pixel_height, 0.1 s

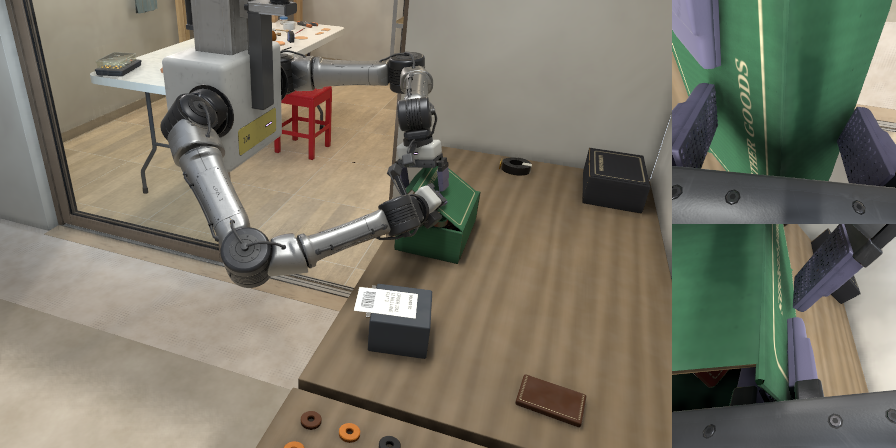R 253 613 1208, 60 19 78, 51 -84 -19, 10. L 230 601 1279, 20 97 -12, -83 23 50, 94. Base. Camera 739, 1 49 87, 100 -3 0

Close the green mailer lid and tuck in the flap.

R434201125501499501496 L427184137498499497500 B500500500
